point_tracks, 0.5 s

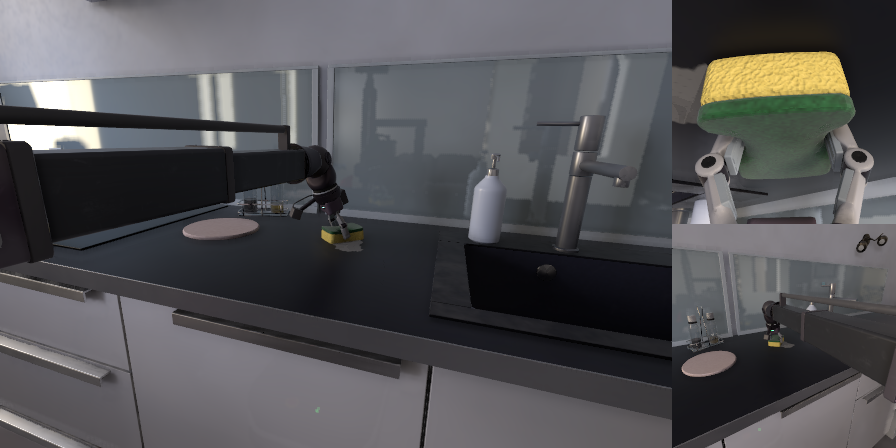R 13 22 845, 32 87 39, -43 -23 87, 47. Camera 1174, 2 -97 -26
0: (324.9, 189.3, 0.798)
1: (346.1, 234.9, 0.816)
2: (334.6, 228.2, 0.874)

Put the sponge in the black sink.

0: (324.3, 191.7, 0.768)
1: (346.0, 238.9, 0.787)
2: (334.5, 231.9, 0.844)
